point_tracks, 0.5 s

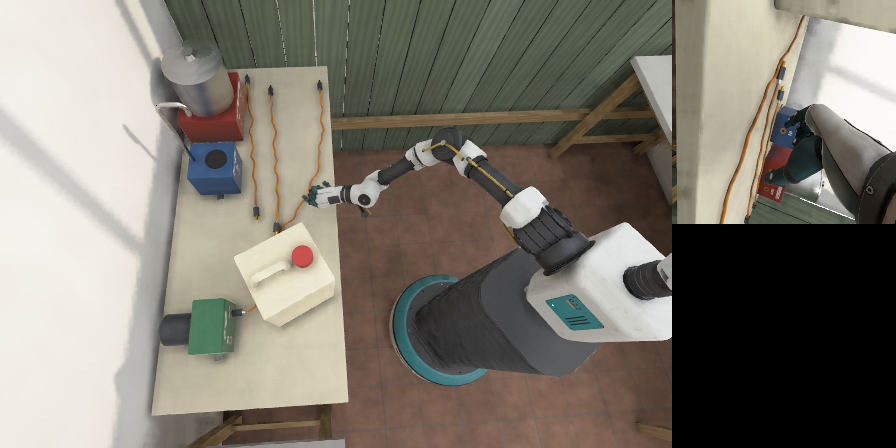R -78 -124 1249, -54 -48 69, -80 56 -23, 54, tips 15 0 125, 15 94 126, 7 44 74, -10 40 66, -21 39 59. Base. Camera 2021, 2 -36 -93
0: (331.0, 203.8, 1.166)
1: (322.0, 184.2, 1.258)
2: (305.8, 195.0, 1.241)
3: (0.015, 0.000, 0.125)
4: (0.015, 0.094, 0.126)
5: (0.007, 0.044, 0.074)
6: (-0.010, 0.040, 0.066)
7: (-0.021, 0.039, 0.059)
base: (0.000, 0.000, 0.000)

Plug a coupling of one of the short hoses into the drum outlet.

0: (330.9, 204.0, 1.166)
1: (321.8, 184.5, 1.258)
2: (305.8, 195.2, 1.241)
base: (0.005, -0.092, 0.107)
